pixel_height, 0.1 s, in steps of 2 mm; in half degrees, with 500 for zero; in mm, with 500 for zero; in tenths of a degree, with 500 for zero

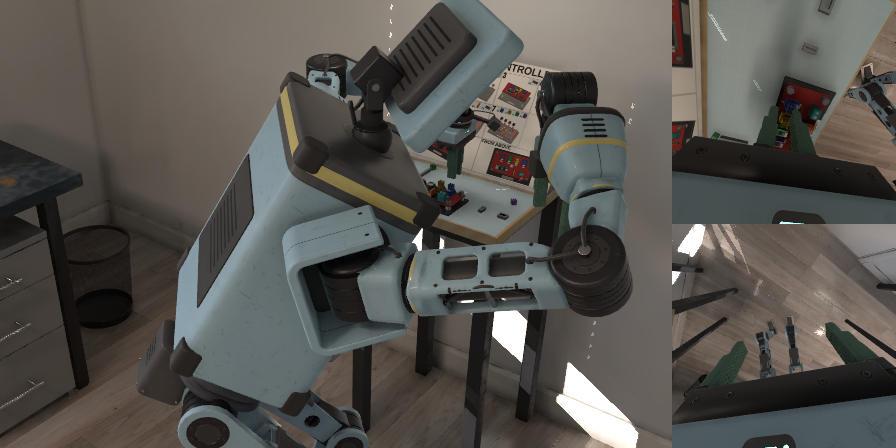R 350 655 1216, 0 100 0, 12 0 -99, 110. L 280 863 1829, 0 100 0, -54 0 -84, 18. Base. Camera 1757, 0 48 88, 100 0 0

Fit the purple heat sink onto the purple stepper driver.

R551215551 L474175443500473500500 B500500500
